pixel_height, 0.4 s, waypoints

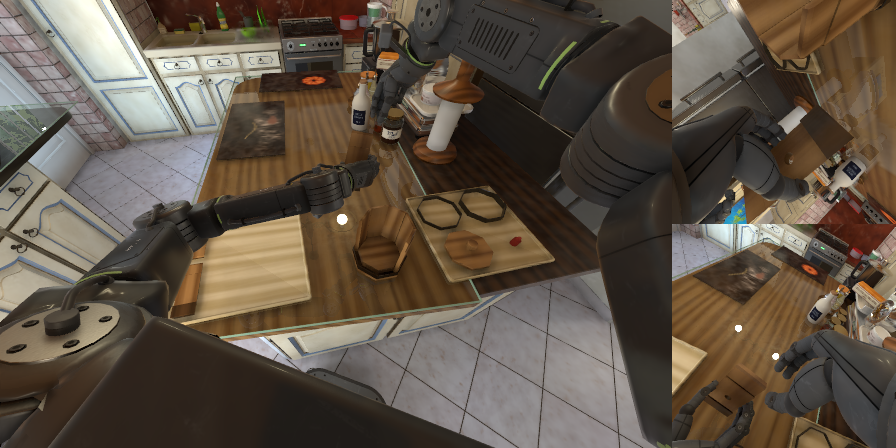R 95 253 499, -24 95 -19, -11 17 98, 25, tips 13 21 104, 20 58 105, 5 58 105, -8 33 55, -18 33 50. L 49 368 469, -10 25 96, -97 -23 -4, 49, tips 13 -8 104, 18 -69 105, 4 -69 105, -11 -71 102, -23 -66 91. Base. Head 18 52. Camera 611, 0 79 61, 100 0 0

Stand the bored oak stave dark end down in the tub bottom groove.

R377116356500502500501t500500500i500500500r500500500l500500500 L362164249510502503485t499488499i500506499m499504499r500501500 B500500500 E500500
